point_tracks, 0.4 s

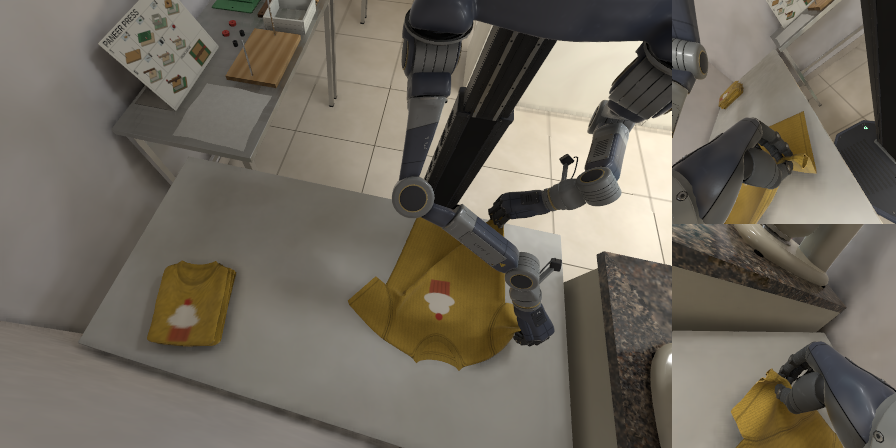R 509 279 830, 8 46 89, 51 75 -43, 0, tips 16 42 122, 21 58 125, 4 57 125, -12 54 122, -27 56 109. L 477 -26 890, -2 43 90, 98 16 -6, 0, tips 15 -42 123, 22 -56 125, 4 -57 124, -12 -51 121, -28 -54 109. Base. Camera 943, -3 -44 -90
0: (546.2, 317.9, 0.724)
1: (519.9, 322.6, 0.835)
2: (525.7, 329.3, 0.826)
3: (0.016, 0.042, 0.122)
4: (0.021, 0.058, 0.125)
5: (0.004, 0.057, 0.125)
6: (-0.012, 0.054, 0.122)
7: (-0.027, 0.056, 0.109)
10: (522.9, 192.4, 0.781)
11: (502.9, 214.6, 0.889)
12: (495.9, 213.5, 0.890)
13: (0.015, -0.042, 0.123)
14: (0.022, -0.056, 0.125)
15: (0.004, -0.057, 0.124)
16: (-0.012, -0.051, 0.121)
17: (-0.028, -0.054, 0.109)
base: (0.000, 0.000, 0.000)

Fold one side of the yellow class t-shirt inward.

0: (551.6, 316.6, 0.666)
1: (527.3, 322.6, 0.775)
2: (533.4, 329.9, 0.765)
3: (0.017, 0.049, 0.120)
4: (0.021, 0.052, 0.123)
5: (0.004, 0.055, 0.124)
7: (-0.027, 0.055, 0.109)
10: (536.1, 184.6, 0.746)
11: (510.5, 207.9, 0.855)
12: (503.4, 206.6, 0.855)
13: (0.016, -0.051, 0.119)
14: (0.021, -0.049, 0.123)
15: (0.004, -0.055, 0.123)
